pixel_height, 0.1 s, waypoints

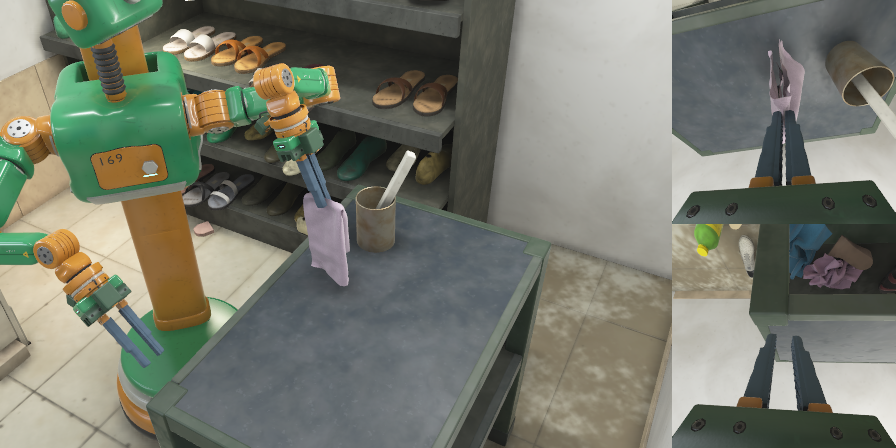R -341 821 712, 61 68 -40, 59 -5 81, 18. L -53 693 957, 31 93 -21, 59 -1 81, 3. Camera 877, -3 62 79, 100 4 0

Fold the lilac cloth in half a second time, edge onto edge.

R148353056501500501499 L322198184500500500497
